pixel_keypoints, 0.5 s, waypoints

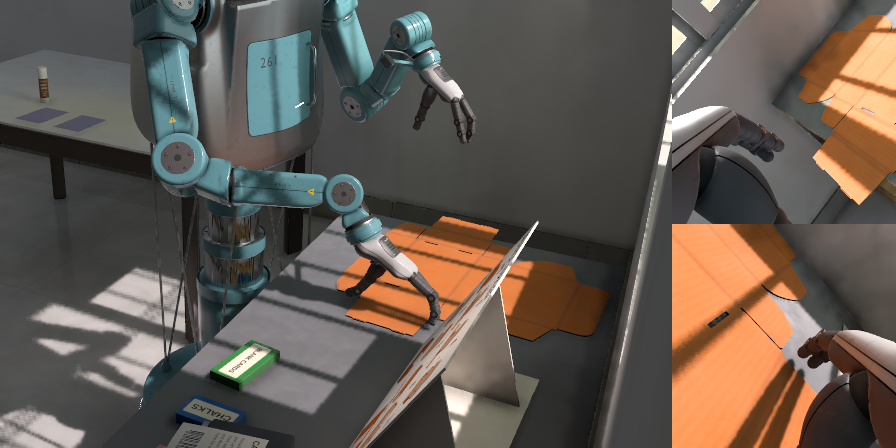R 96 150 1475, -9 93 35, 89 23 -39, 96, tips 15 -33 109, 21 126 109, 4 127 111. L 223 -198 1807, -5 90 42, -80 -29 52, 96, tips 15 12 123, 21 -106 124, 4 -106 125. Base. Camera 763, 5 -90 -42

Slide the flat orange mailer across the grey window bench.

R561541503t500499500i500500500m500501500 L609279500 B500500500
